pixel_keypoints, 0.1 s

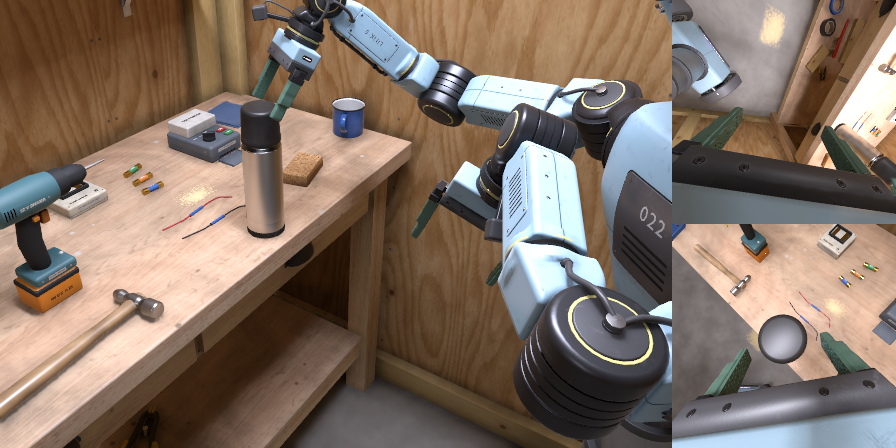R -122 -221 1146, -48 82 31, -39 -51 77, 97. L 166 38 869, -30 64 71, -83 -54 14, 109. Camera 728, 1 -83 -56

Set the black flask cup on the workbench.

R456249507434355509417319505 L660452500
